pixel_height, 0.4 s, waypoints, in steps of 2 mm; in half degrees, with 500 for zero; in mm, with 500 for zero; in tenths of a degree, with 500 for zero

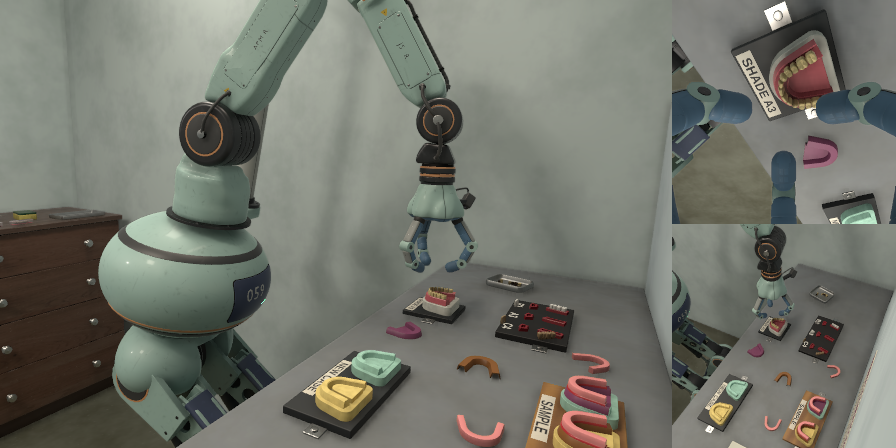R 172 201 765, 0 100 0, 13 0 -99, 46, tips 0 -31 134, 26 16 134, -27 15 134. Base. Camera 1008, 0 16 99, 100 -2 0

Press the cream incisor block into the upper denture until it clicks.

R431266405500500499505t500498500i502501500m498501500
